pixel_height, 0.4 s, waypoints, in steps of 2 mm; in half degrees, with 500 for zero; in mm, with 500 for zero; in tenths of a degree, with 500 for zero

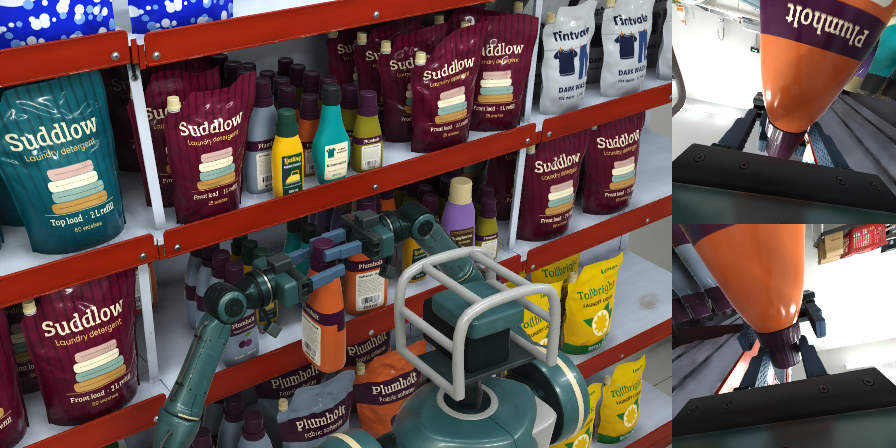R -21 811 1424, -84 0 -54, 54 0 -84, 39. L -17 836 1423, 82 -6 58, -58 0 82, 73. Base. Camera 2121, 0 47 88, 100 0 0

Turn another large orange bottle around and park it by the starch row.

R326246657500500500462 L320262643
